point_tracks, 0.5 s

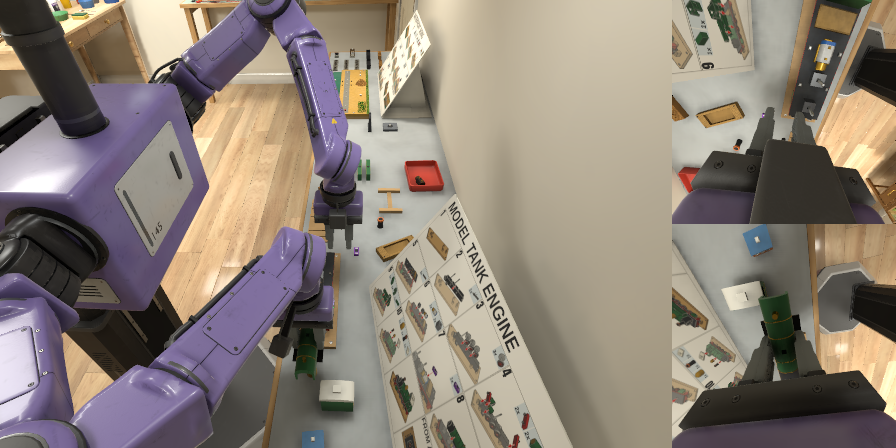R -48 199 651, 3 72 69, -100 -1 6, 32. L 8 37 812, 3 73 68, -100 -2 6, 28. Base. Camera 701, -3 -72 -69
0: (300.5, 296.9, 0.568)
1: (322.1, 337.9, 0.649)
2: (292.5, 337.0, 0.652)
10: (337.4, 196.9, 0.730)
11: (327.7, 239.8, 0.814)
12: (349.9, 240.2, 0.811)
base: (0.000, 0.000, 0.000)

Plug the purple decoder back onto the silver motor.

0: (300.4, 296.8, 0.567)
1: (319.0, 337.8, 0.649)
2: (295.4, 337.0, 0.652)
10: (355.6, 199.4, 0.825)
11: (345.2, 237.2, 0.910)
12: (365.1, 237.5, 0.907)
